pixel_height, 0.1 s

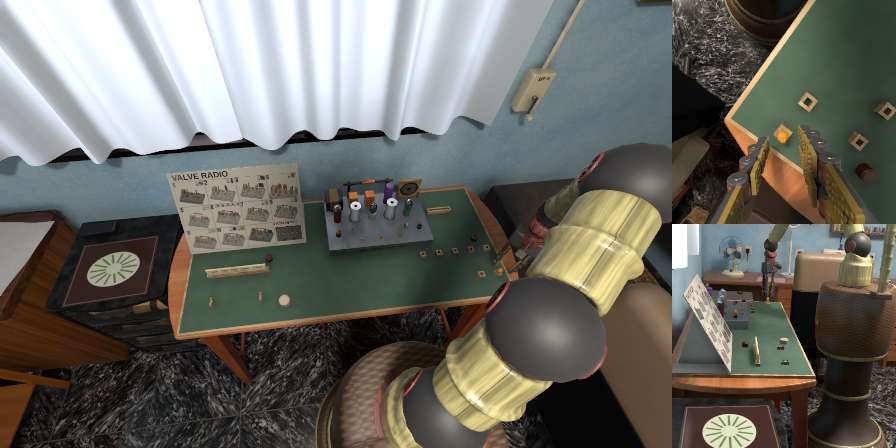R 562 882 456, -1 100 0, -73 -1 68, 36. Base. Camera 960, 0 82 58, 100 0 0

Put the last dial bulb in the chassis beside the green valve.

R503265065 B500500500
